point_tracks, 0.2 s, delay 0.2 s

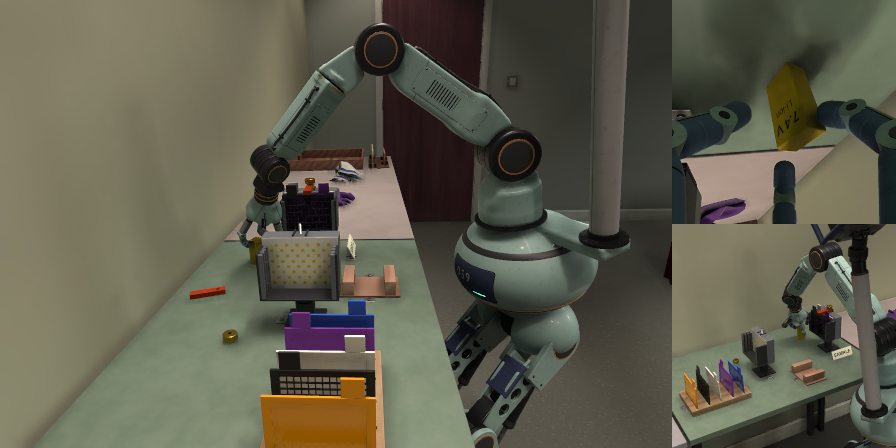R -207 41 1161, -21 71 67, -89 -43 17, 54, tips 0 -35 147, 30 18 147, -30 18 146. Base. Camera 1222, -4 -95 -31
0: (263.6, 205.6, 1.080)
1: (271.0, 244.0, 1.155)
2: (247.6, 232.2, 1.167)
3: (0.000, -0.035, 0.147)
4: (0.030, 0.018, 0.147)
5: (-0.030, 0.018, 0.146)
base: (0.000, 0.000, 0.000)

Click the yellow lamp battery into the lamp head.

0: (264.4, 211.8, 1.086)
1: (271.3, 249.7, 1.160)
2: (248.1, 237.7, 1.172)
3: (0.000, -0.036, 0.147)
4: (0.030, 0.017, 0.147)
